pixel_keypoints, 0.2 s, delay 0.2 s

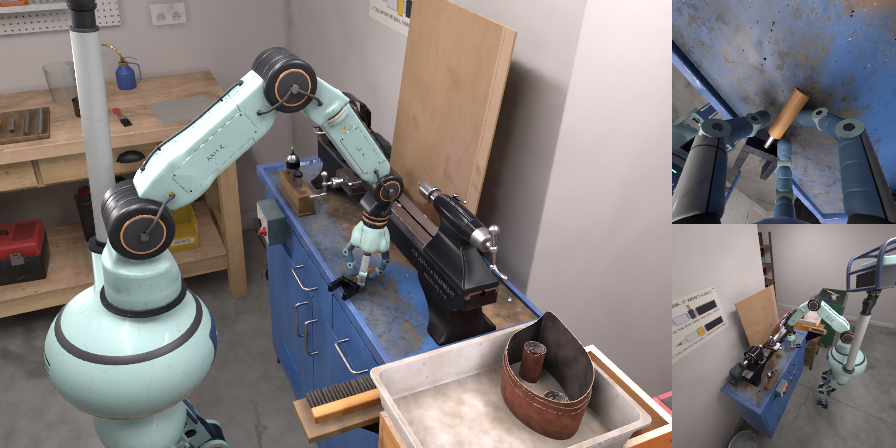R 64 125 1489, -16 86 49, 77 42 -49, 36, tips 0 -26 146, 23 13 146, -22 13 146. Base. Camera 1755, 0 -85 -52

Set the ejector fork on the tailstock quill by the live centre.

R533515501517571499532584503t500508500i494497500m504497501 B500500500
